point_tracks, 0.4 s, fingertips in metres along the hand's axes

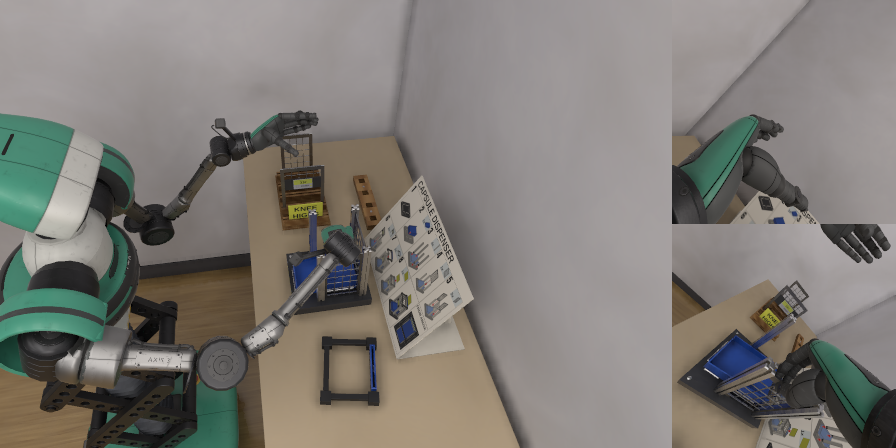R -3 83 1246, 11 56 82, -22 -79 57, 0, tips 15 40 124, 23 53 125, 6 52 126, -10 43 56, -22 42 51. L -82 -227 1227, 92 29 -25, -37 85 -38, 96, tips 15 12 123, 21 -106 124, 4 -106 125, -13 -107 122, -28 -104 102. Base. Camera 1209, 3 -66 -75
0: (328.0, 229.4, 1.147)
1: (334.5, 258.3, 1.240)
2: (332.8, 251.9, 1.252)
3 thumb: (0.015, 0.040, 0.124)
4 index: (0.023, 0.053, 0.125)
5 middle: (0.006, 0.052, 0.126)
6 ring: (-0.010, 0.043, 0.056)
7 little: (-0.022, 0.042, 0.051)
10: (260.7, 122.4, 1.257)
11: (293.4, 151.4, 1.205)
12: (311.4, 115.9, 1.249)
13 thumb: (0.015, 0.012, 0.123)
14 index: (0.021, -0.106, 0.124)
15 middle: (0.004, -0.106, 0.125)
16 ring: (-0.013, -0.107, 0.122)
17 little: (-0.028, -0.104, 0.102)
base: (0.000, 0.000, 0.000)

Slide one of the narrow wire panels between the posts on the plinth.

0: (328.3, 229.6, 1.149)
1: (334.8, 259.0, 1.240)
2: (332.9, 251.7, 1.253)
3 thumb: (0.015, 0.037, 0.124)
4 index: (0.024, 0.056, 0.125)
5 middle: (0.006, 0.055, 0.126)
6 ring: (-0.011, 0.042, 0.056)
7 little: (-0.021, 0.041, 0.051)
10: (260.8, 122.3, 1.258)
11: (293.5, 151.4, 1.205)
12: (311.5, 115.9, 1.249)
